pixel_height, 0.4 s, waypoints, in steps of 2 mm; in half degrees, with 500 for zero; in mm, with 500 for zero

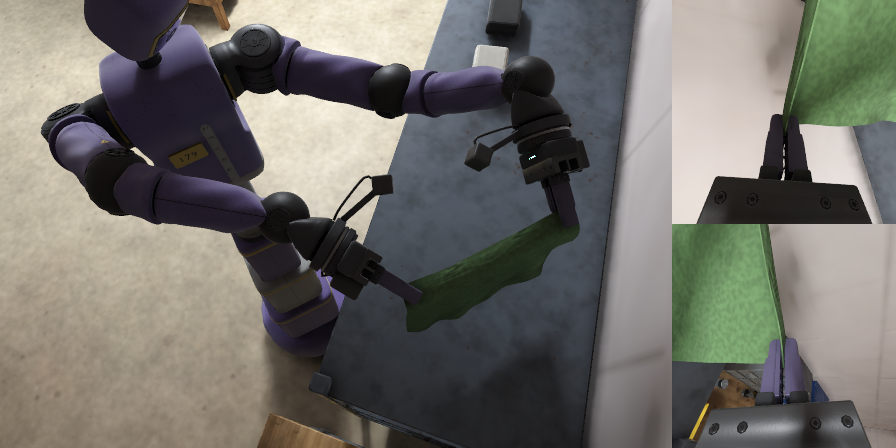R 32 536 153, 83 29 -47, 11 -92 -36, 2. L 230 533 244, 19 35 -92, -19 93 31, 2. Camera 2189, -10 90 42, 99 11 0

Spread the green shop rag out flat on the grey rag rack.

R423298822495491501498 L579220823500499494499
